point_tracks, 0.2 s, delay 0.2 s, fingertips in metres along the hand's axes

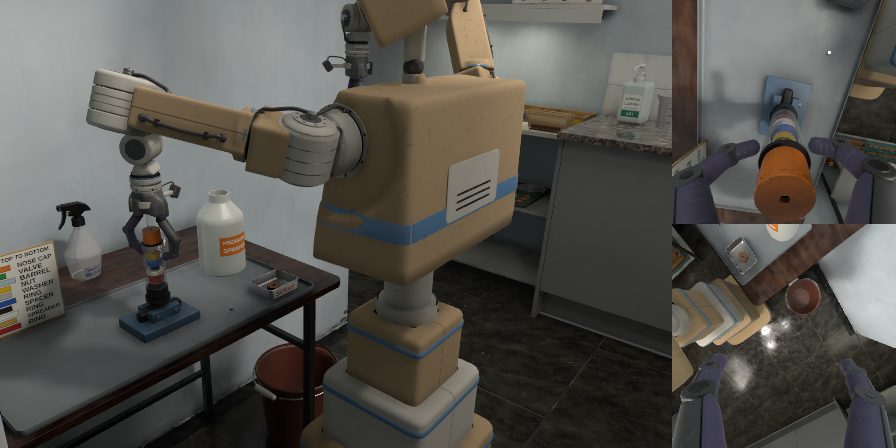R 49 -281 1439, -2 94 35, -21 -35 91, 126, tips 0 -74 146, 0 74 147. L -380 68 1164, -1 94 35, 90 17 -41, 50, tips 0 34 131, 0 -33 132. Base. Camera 645, 2 -94 -35
0: (355.4, 66.1, 1.397)
1: (361.1, 119.2, 1.372)
2: (347.2, 109.6, 1.505)
3 thumb: (0.000, -0.074, 0.146)
4 index: (0.000, 0.074, 0.147)
10: (147.0, 201.2, 1.122)
11: (165.9, 259.0, 1.150)
12: (140.4, 252.6, 1.178)
13 thumb: (0.000, 0.034, 0.131)
14 index: (0.000, -0.033, 0.132)
base: (0.000, 0.000, 0.000)

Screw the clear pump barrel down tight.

0: (355.5, 66.1, 1.397)
1: (361.2, 119.2, 1.372)
2: (347.2, 109.6, 1.505)
10: (147.1, 201.1, 1.122)
11: (164.0, 258.4, 1.152)
12: (142.2, 252.9, 1.176)
13 thumb: (0.000, 0.029, 0.130)
14 index: (0.000, -0.028, 0.131)
